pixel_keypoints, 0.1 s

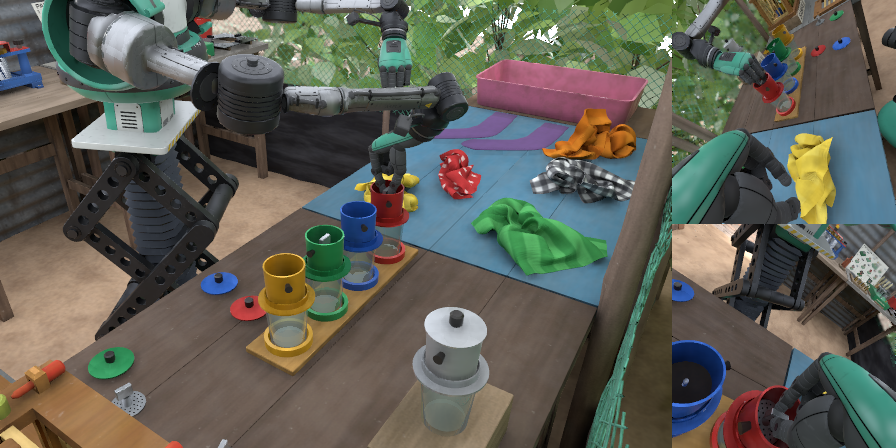R 98 -69 1082, 1 87 50, -76 -32 57, 0, tips 14 38 124, 16 55 126, 7 44 70, -10 40 62, -21 40 56. L 123 -307 1371, 1 86 50, 6 -50 86, 5, tips 15 -32 124, 15 -61 125, 6 -44 74, -10 -40 66, -21 -39 60. Base. Camera 649, -1 -86 -51

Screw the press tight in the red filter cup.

R552358500553450498548444502t502512496i502488496m500500498r500500497l500500499 L551236499549308502549314497t500500500i500499500m500500500r500500500l500500500 B500500500
